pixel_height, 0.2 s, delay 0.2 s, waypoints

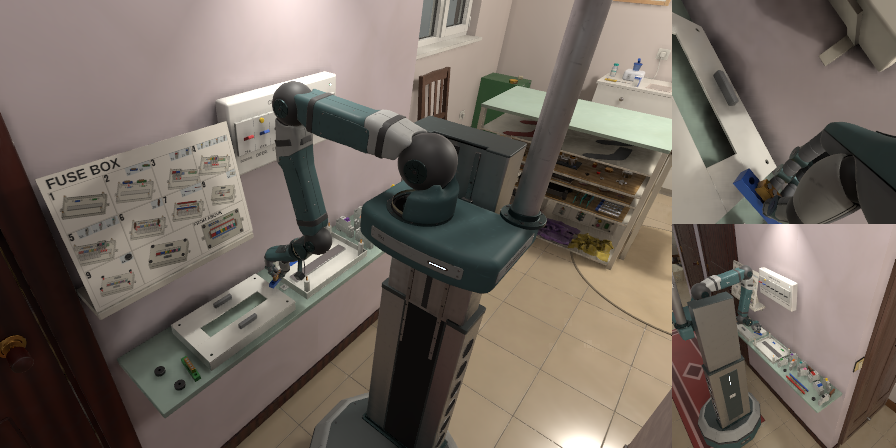R -156 850 990, -8 97 24, -91 -16 38, 5, tips 15 37 124, 22 57 125, 4 58 125. Base. Camera 936, 1 56 83, 100 -3 0

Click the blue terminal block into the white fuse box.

R285263085499512499495t502514495i499492497m500497499 B500500500
